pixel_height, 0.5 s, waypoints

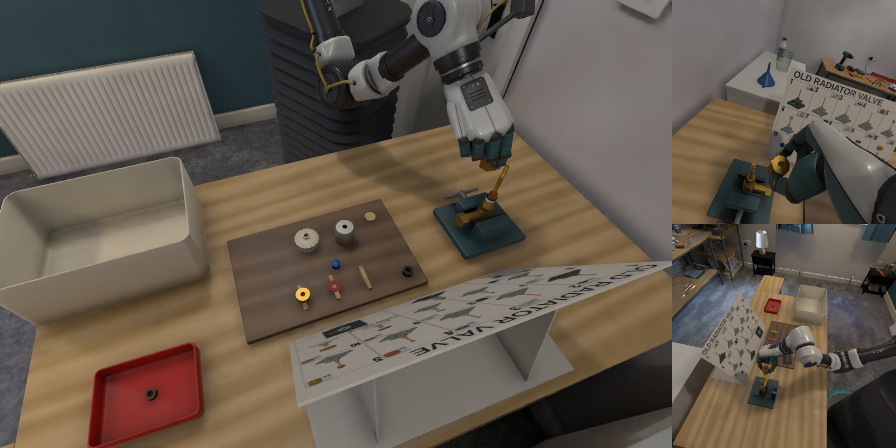R 249 378 432, 34 94 3, 18 -3 -98, 13, tips 18 25 124, 17 62 125, 7 45 63, -10 43 56, -22 42 51. Base. Camera 584, -1 79 61, 100 1 0

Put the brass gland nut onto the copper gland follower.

R496155205500499500487t501520495i502482493m500500500r500499500l501499501 B500499500
